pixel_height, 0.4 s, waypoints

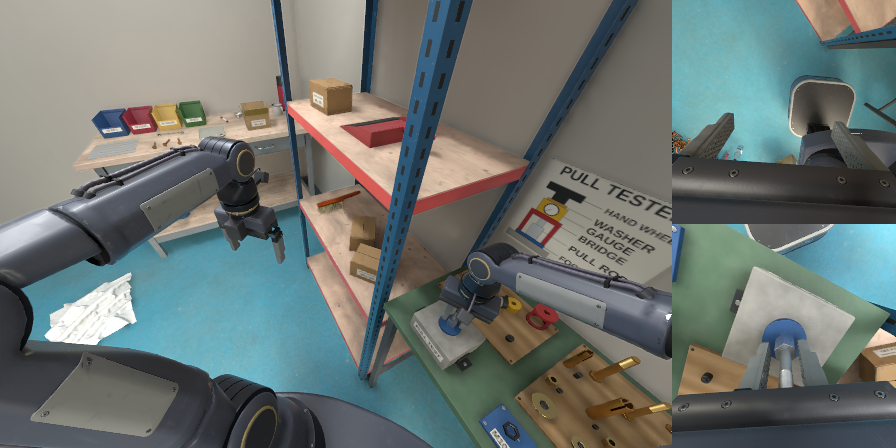R 301 573 283, 0 100 0, -83 0 56, 30. L -181 399 358, 0 100 0, 95 0 -33, 110. Base. Camera 666, 0 66 75, 100 0 0

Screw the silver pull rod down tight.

R453318093500500500482 L256250267500500500500 B500500500
